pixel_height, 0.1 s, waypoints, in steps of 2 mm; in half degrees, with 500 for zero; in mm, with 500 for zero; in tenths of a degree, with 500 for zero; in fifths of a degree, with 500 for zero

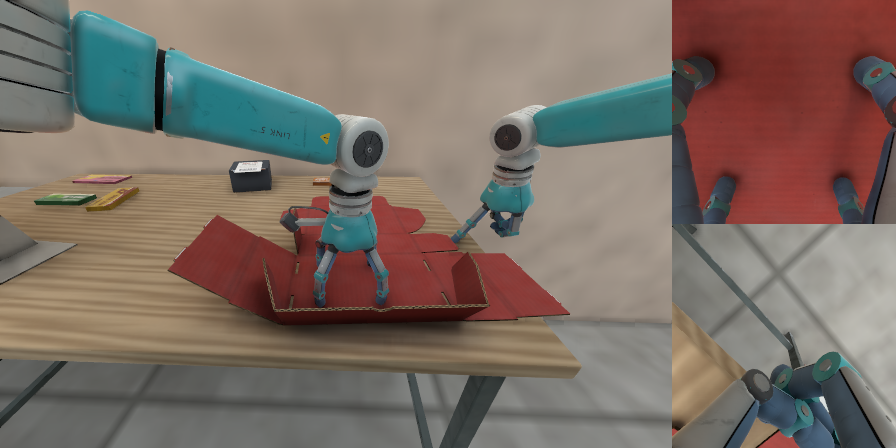R 343 266 455, 18 98 11, 5 10 -99, 0, tips 0 25 79, -12 0 93, 0 -1 107, -91 0 113. L 20 272 320, 0 100 0, -73 0 68, 113, tips 0 63 123, 63 0 123, 0 -63 123, -64 0 123. Base. Head -2 28. Camera 1066, 0 47 88, 100 0 0

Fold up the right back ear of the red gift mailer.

R494240392502505528500t500499505i494500488m500491491r496500496 L346283391501500500496t500499500i487500502m500502501r506500501 B501500499 E501500
